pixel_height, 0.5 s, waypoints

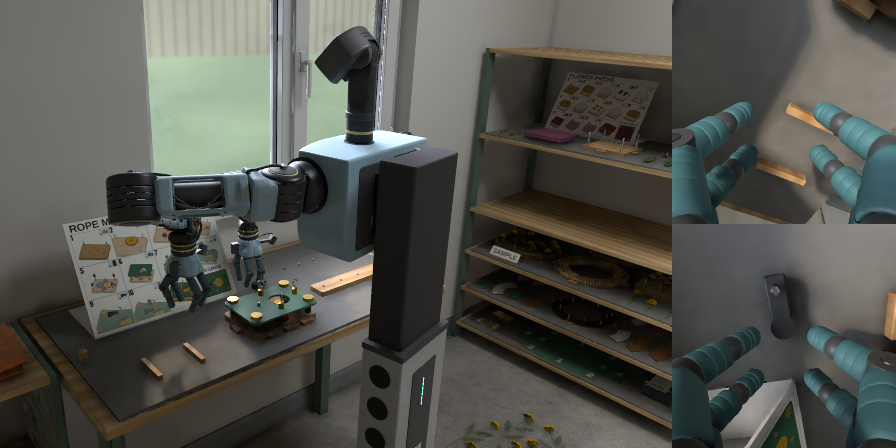R -231 774 1622, 0 100 0, 54 0 -84, 33, tips 19 -24 131, 19 25 131, -19 24 131, -19 -24 131. L -340 696 1310, 0 100 1, 93 0 -37, 41, tips 19 29 131, 19 -29 131, -19 -29 131, -19 29 131. Base. Camera 820, 1 34 94, 100 -4 0

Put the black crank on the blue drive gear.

R248282030500500500501t500500500i500500500m500499500r500500500 L185301124500500500499t500500500i500500500m500501500r500500500 B500500500
